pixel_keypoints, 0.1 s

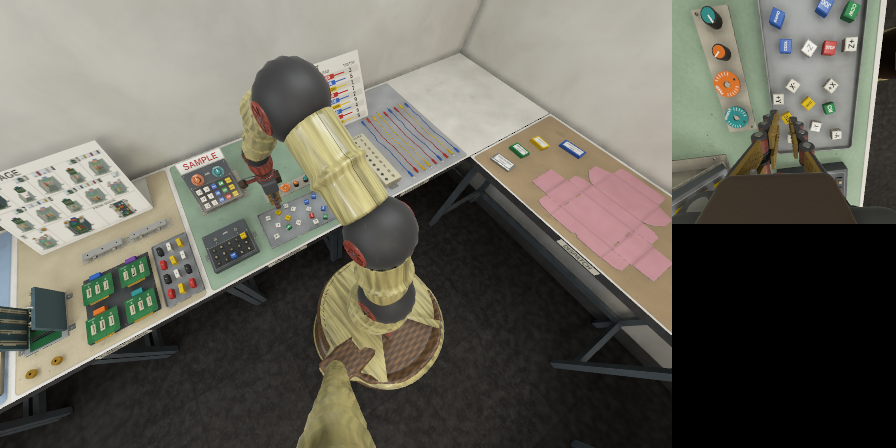R -241 -86 949, 0 46 89, 43 80 -42, 16. Camera 882, 0 -45 -89

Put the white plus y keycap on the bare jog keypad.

R440437527445457527449470522
